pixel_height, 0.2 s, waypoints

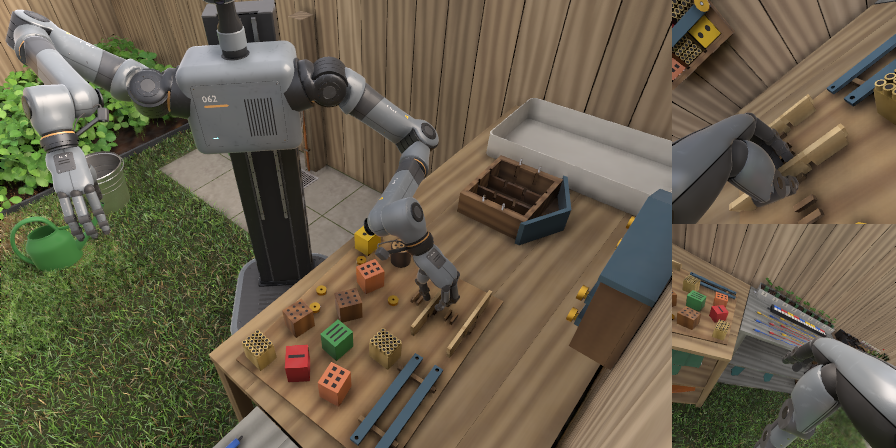R -517 623 727, 1 100 0, 37 -1 -93, 96, tips 17 -13 122, 29 106 123, 6 107 125, -18 107 121. L 180 899 690, 0 100 0, -78 -1 63, 18, tips 17 -29 124, 25 -64 125, 6 -64 125, -13 -40 67. Base. Camera 946, -4 68 73, 100 5 0

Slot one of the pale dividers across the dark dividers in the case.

R097211324t500500500 L433298047500500500493t500495500i499506500m500505500r500500500 B500500500
